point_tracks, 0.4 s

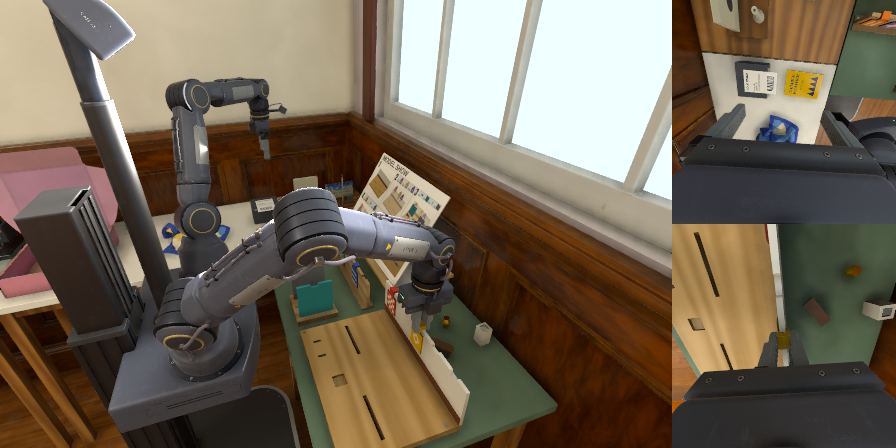R 199 238 809, 2 86 50, 95 -17 25, 16. L -273 -281 1323, 3 87 49, 31 46 -83, 110. Base. Camera 719, -3 -87 -49
0: (425.3, 285.0, 0.748)
1: (412.9, 326.4, 0.804)
2: (426.6, 322.7, 0.813)
10: (259.6, 117.9, 1.265)
11: (266.2, 154.8, 1.269)
12: (261.7, 145.3, 1.378)
base: (0.000, 0.000, 0.000)

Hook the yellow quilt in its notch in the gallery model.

0: (424.8, 286.8, 0.751)
1: (410.1, 328.7, 0.805)
2: (428.6, 323.6, 0.817)
